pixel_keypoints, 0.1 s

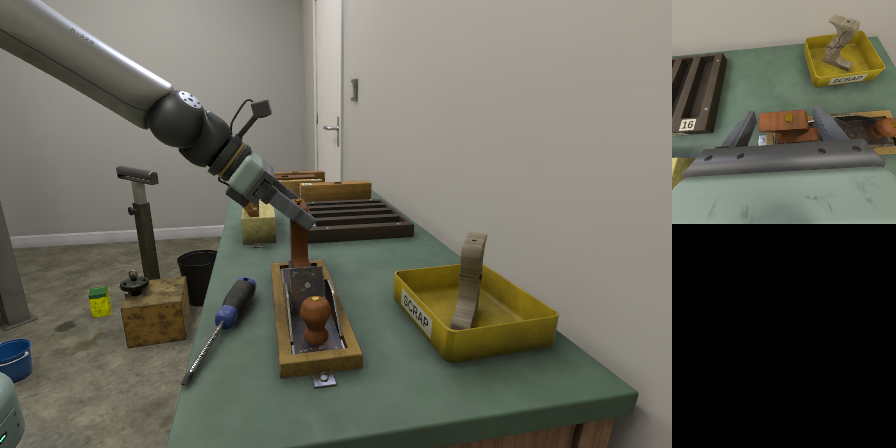R -52 -18 618, 75 57 33, 19 29 -94, 82. Camera 287, 0 -95 -30

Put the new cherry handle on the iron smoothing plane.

R403411500463470504470496497
